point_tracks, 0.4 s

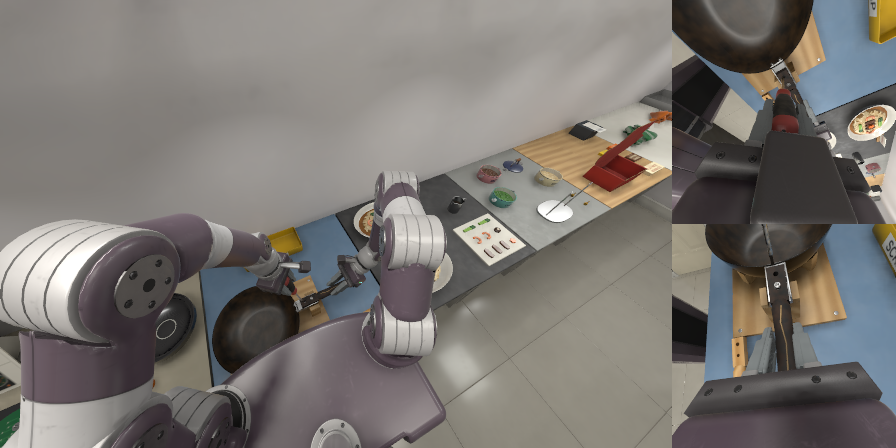R -10 231 810, -66 67 35, -43 -71 56, 27. L -138 176 646, 15 55 82, 24 -83 51, 31. Base. Camera 892, 0 -61 -79
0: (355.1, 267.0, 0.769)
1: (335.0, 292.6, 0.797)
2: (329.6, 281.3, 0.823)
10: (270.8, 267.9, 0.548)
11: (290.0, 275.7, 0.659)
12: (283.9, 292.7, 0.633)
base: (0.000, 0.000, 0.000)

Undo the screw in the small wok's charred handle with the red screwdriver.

0: (354.9, 267.2, 0.768)
1: (333.2, 289.6, 0.804)
2: (330.8, 284.6, 0.815)
10: (290.4, 258.9, 0.554)
11: (303.8, 272.7, 0.660)
12: (295.3, 284.4, 0.640)
